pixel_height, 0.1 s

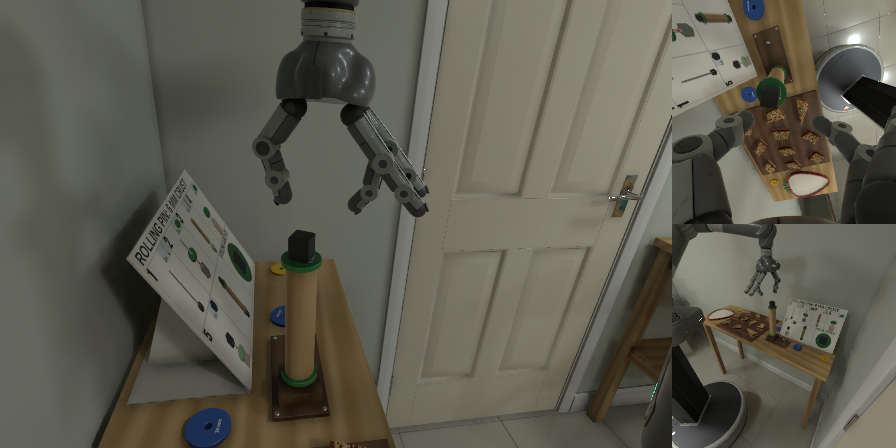R -11 162 460, -1 100 1, 98 1 -18, 73, tips 0 -50 176, 30 124 158, 0 46 177, -30 121 160. Camera 526, 2 41 91, 100 -5 0

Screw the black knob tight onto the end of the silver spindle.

R339178386499488499498t500502499i500501499m500500501r500504496
